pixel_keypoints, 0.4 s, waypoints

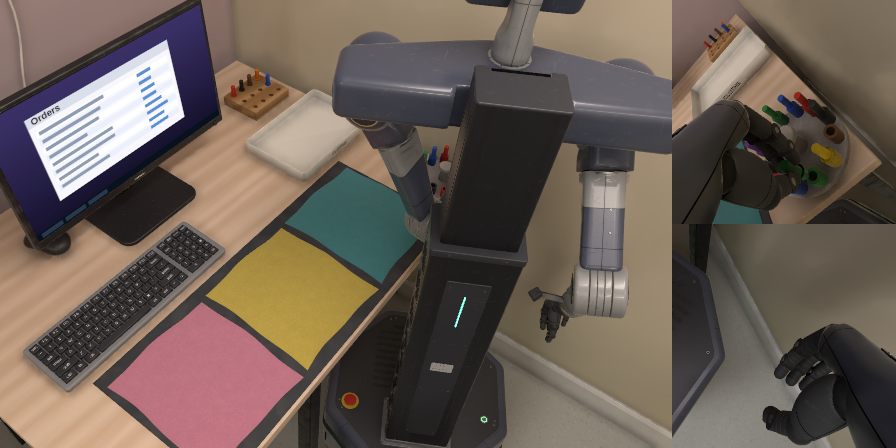R 534 271 1586, -8 85 52, 11 -51 86, 30, tips 15 24 125, 21 69 125, 4 69 125, -12 70 122, -28 72 109. L 333 -142 1525, -8 66 75, 70 57 -43, 3, tips 15 -37 124, 24 -54 126, 6 -55 125, -10 -43 56, -22 -42 51. Base. Camera 1843, 4 -67 -74

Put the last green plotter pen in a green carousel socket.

R721602500710666502707650498t500500500i500500500m500500501r500501500l501500500 L647356502636415503632411501t501489497i498506498m499505497r500500500l500500500 B500500500
